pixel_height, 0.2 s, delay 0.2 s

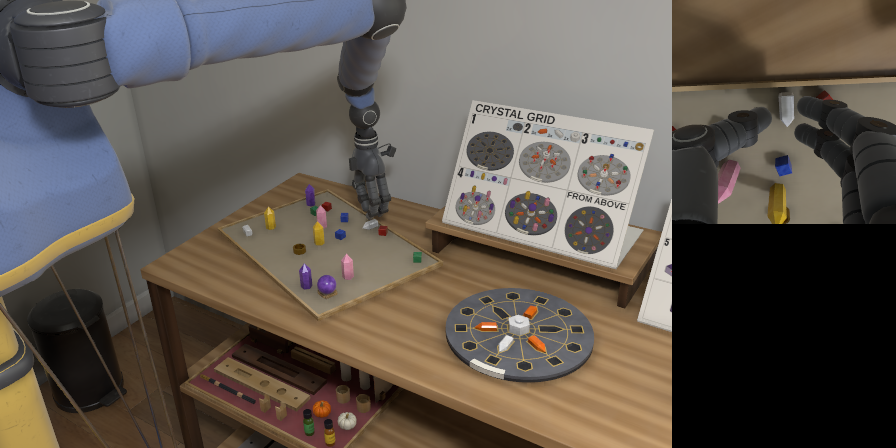R 27 915 1725, 1 100 -1, 46 -1 -89, 24, tips 0 -24 177, 15 22 178, -15 22 178. Base. Camera 981, -3 48 87, 100 7 0

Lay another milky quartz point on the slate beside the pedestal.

R370210056500487500501t500500500i500500500m500500500
